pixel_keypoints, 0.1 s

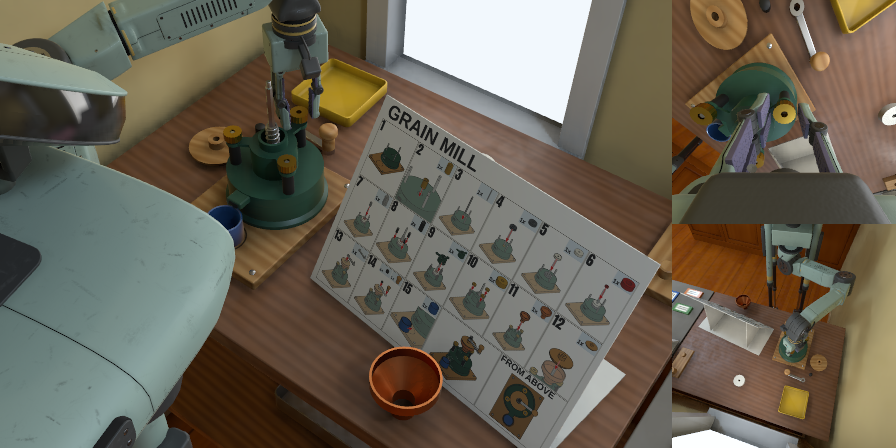R -58 -177 1338, 0 69 73, 95 -24 22, 36. Base. Camera 1004, -1 -68 -73

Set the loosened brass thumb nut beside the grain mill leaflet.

R460231500444324508480332492 B500500500
